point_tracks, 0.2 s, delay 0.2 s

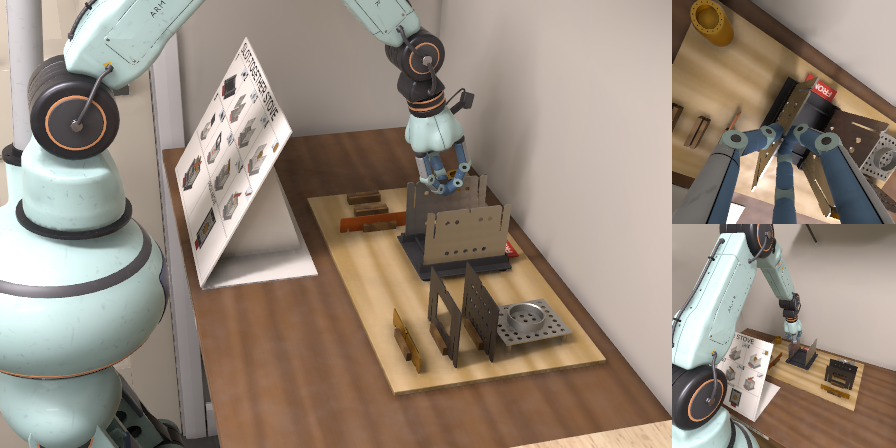R 184 -64 1601, 26 80 55, 25 49 -83, 0, tips 0 -9 146, 4 3 145, -4 3 146. Base. Camera 1697, 1 -86 -51
0: (430.9, 123.2, 1.535)
1: (443.3, 181.9, 1.609)
2: (447.5, 187.4, 1.592)
3: (0.000, -0.009, 0.146)
4: (0.004, 0.003, 0.145)
5: (-0.004, 0.003, 0.146)
base: (0.000, 0.000, 0.000)

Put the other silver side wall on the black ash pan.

0: (431.0, 120.1, 1.536)
1: (443.1, 178.7, 1.611)
2: (447.6, 184.6, 1.593)
3: (0.000, -0.013, 0.146)
4: (0.007, 0.005, 0.145)
5: (-0.006, 0.005, 0.146)
